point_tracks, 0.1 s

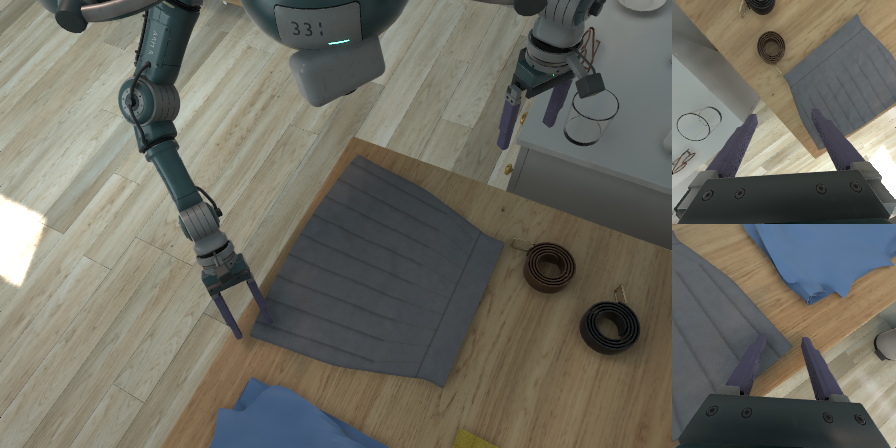R -159 193 1011, 35 86 36, -91 41 -10, 52. L 303 -149 840, 8 56 82, -88 43 -21, 80. Camera 1744, -11 -47 -88
0: (224.7, 272.0, 0.967)
1: (268.9, 316.1, 1.014)
2: (234.2, 332.3, 1.007)
10: (545.0, 68.0, 0.741)
11: (500.4, 141.3, 0.829)
12: (551.0, 116.6, 0.850)

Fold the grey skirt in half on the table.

0: (225.2, 273.8, 0.971)
1: (269.2, 317.6, 1.018)
2: (234.7, 333.7, 1.011)
10: (545.0, 68.0, 0.741)
11: (500.4, 141.3, 0.829)
12: (551.1, 116.6, 0.850)
